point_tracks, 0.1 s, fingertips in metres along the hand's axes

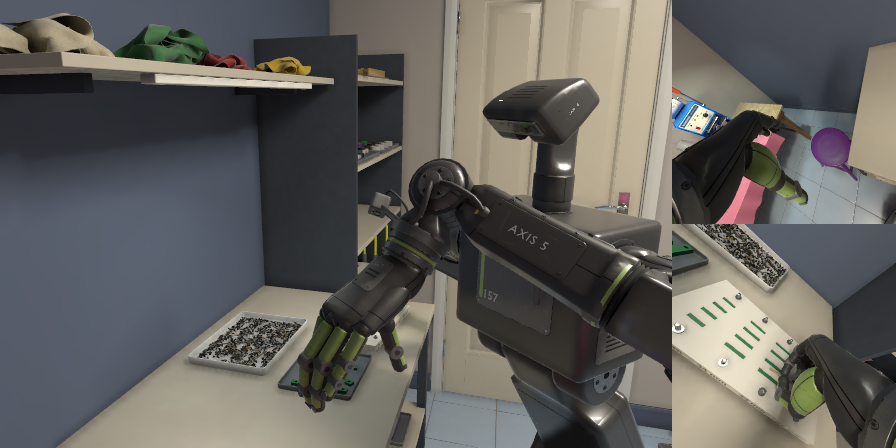R 147 261 1550, 0 97 24, -94 -8 32, 0, tips 18 38 107, 19 52 108, 6 45 65, -10 41 59, -21 41 53. L 22 168 570, 1 97 24, 88 -12 46, 96, tips 15 12 123, 21 -106 124, 4 -106 125, -13 -107 122, -28 -104 102. Base. Camera 662, -1 -97 -24
0: (384.3, 271.8, 1.521)
1: (386.8, 309.8, 1.547)
2: (380.3, 309.0, 1.553)
3 thumb: (0.018, 0.038, 0.107)
4 index: (0.019, 0.052, 0.108)
5 middle: (0.006, 0.045, 0.065)
6 ring: (-0.010, 0.041, 0.059)
7 little: (-0.021, 0.041, 0.053)
10: (354.4, 271.9, 0.541)
11: (397.4, 361.1, 0.596)
12: (307.5, 388.4, 0.543)
13 thumb: (0.015, 0.012, 0.123)
14 index: (0.021, -0.106, 0.124)
15 middle: (0.004, -0.106, 0.125)
16 ring: (-0.013, -0.107, 0.122)
17 little: (-0.028, -0.104, 0.102)
base: (0.000, 0.000, 0.000)

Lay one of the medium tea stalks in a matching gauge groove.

0: (384.4, 273.1, 1.523)
1: (386.9, 311.1, 1.548)
2: (380.5, 310.2, 1.554)
3 thumb: (0.018, 0.042, 0.105)
4 index: (0.020, 0.048, 0.106)
7 little: (-0.021, 0.040, 0.054)
10: (353.9, 271.7, 0.541)
11: (397.0, 360.9, 0.596)
12: (307.0, 388.1, 0.543)
